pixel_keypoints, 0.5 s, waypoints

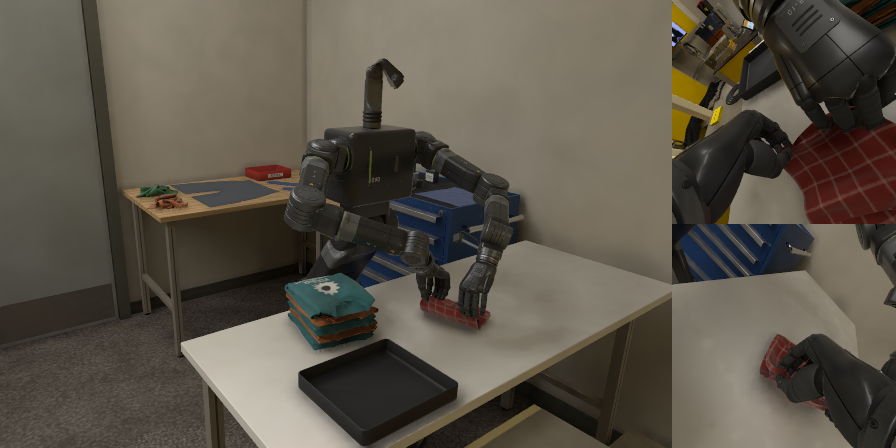R 264 213 1450, 3 94 34, 64 -28 72, 0, tips 16 43 122, 21 57 125, 4 57 124, -12 54 122, -28 55 109. L 364 238 1377, 1 95 32, 64 -25 73, 0, tips 17 -46 121, 21 -59 125, 4 -56 124, -13 -54 122, -28 -56 110. Base. Camera 1482, 2 -96 -29

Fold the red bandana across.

R592545502588605499594600504t502513494i499489496m500496498r500500500l500501500 L636561502t501490496i499510496m500503499r500500500l500499500 B500500500
